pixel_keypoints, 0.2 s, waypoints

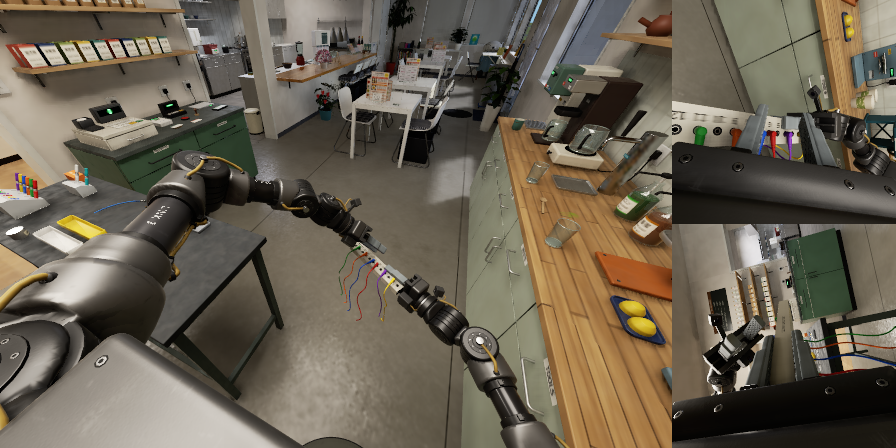R 162 149 726, -61 -53 59, 0 75 67, 19. L 129 75 722, 78 56 28, 35 -2 -94, 38. Head 24 41. Camera 728, 0 -75 -66

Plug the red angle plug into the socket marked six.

R587610494553568493552574475 L509500519545531493536535492
